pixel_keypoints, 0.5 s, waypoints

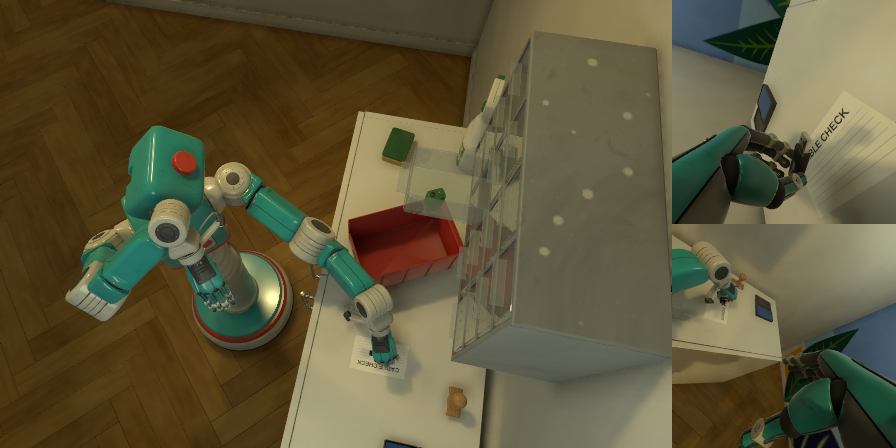R -208 110 859, 1 39 92, 54 77 -33, 63, tips 10 -8 81, 14 69 82, 3 70 83, -8 70 80, -19 69 68. L 108 287 1056, 31 39 87, 3 -92 40, 12, tips 9 -19 82, 14 -41 83, 2 -41 82, -8 -35 80, -19 -36 72. Camera 1137, -1 -39 -92

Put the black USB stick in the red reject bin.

R366557500374562500395618500 L549616439554621451556635457t502483495i499513495m501503499r500500500l500500500
